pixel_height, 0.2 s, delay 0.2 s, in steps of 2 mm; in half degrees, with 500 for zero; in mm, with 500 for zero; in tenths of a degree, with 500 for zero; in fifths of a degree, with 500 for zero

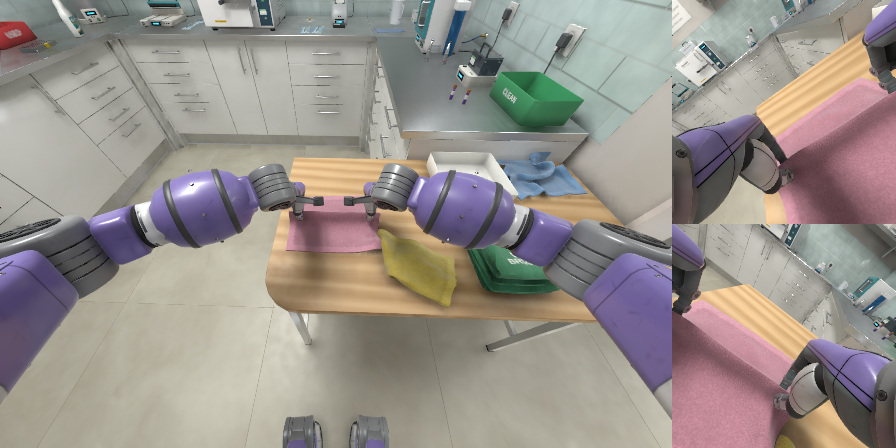R 91 471 406, 0 100 0, 0 0 100, 0, tips 16 37 123, 16 55 124, 7 45 62, -10 43 56. L -99 471 406, 0 100 1, 0 1 -100, 0, tips 16 -39 123, 16 -57 124, 7 -45 63, -10 -43 56. Base. Head 0 52. Camera 1309, 0 78 62, 100 0 0

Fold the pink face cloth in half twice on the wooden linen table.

R370210437503500500500t500509497i501491497m500500500r500500500 L297210436502500500500t501492497i501506498m500500500r500500500 B500500500
